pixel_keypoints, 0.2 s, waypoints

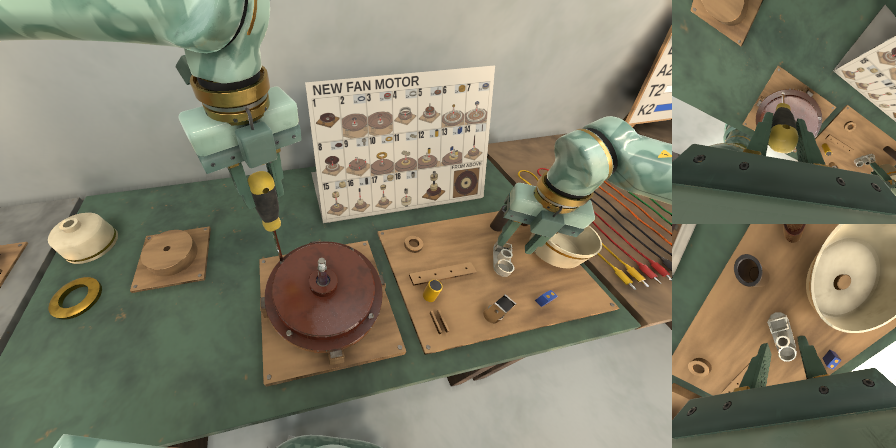R 351 36 532, 0 64 77, 92 30 -25, 39. L -100 -44 371, -1 62 78, 84 -42 34, 31. Base. Head 6 50. Camera 495, 0 -64 -77

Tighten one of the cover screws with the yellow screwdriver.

R716461500 L403324500435437506415464490 B500500500 E500500
